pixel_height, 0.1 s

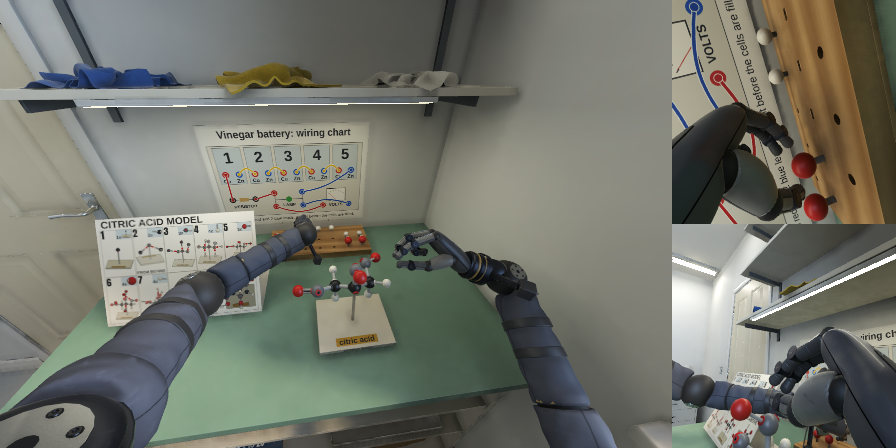R 138 320 354, -95 30 -9, -31 -82 48, 4, tips 15 37 125, 24 56 125, 7 56 126, -10 40 66, -21 39 59. L -167 516 721, -72 52 46, -57 -5 -82, 41, tips 14 -19 124, 24 -75 125, 6 -75 125, -10 -40 66, -21 -39 59. Base. Head 22 33. Camera 590, 0 55 84, 100 0 0

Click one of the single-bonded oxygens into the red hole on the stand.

R401258271500500500501t500500500i500500500m500500500r500500500l500500499 L292234061500499500501t500500500i500500500m501500499r500500500 B500500500 E499500
